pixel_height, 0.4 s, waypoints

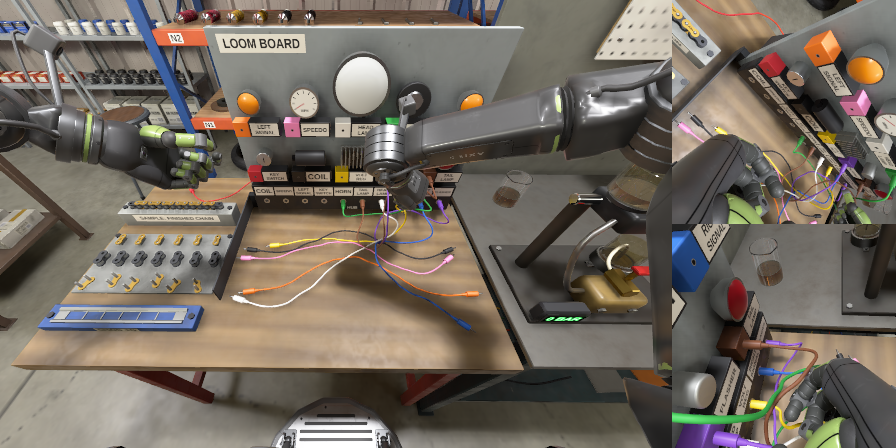R 139 369 460, -20 73 65, 93 35 -10, 11, tips 18 29 106, 17 65 108, 6 43 74, -10 40 67, -21 39 59. L -180 208 343, 98 15 13, 19 -79 -58, 11, tips 18 -28 106, 17 -65 108, 7 -44 74, -10 -40 66, -22 -39 59. Base. Head 0 47. Camera 533, 0 73 68, 100 0 0

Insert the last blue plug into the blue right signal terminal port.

R403193179487550504500t500500500i500500500m500500501r500500499l500500499 L220153328502507473501t500500500i500500500m500500500r500500500l500500500 B500500500 E501500
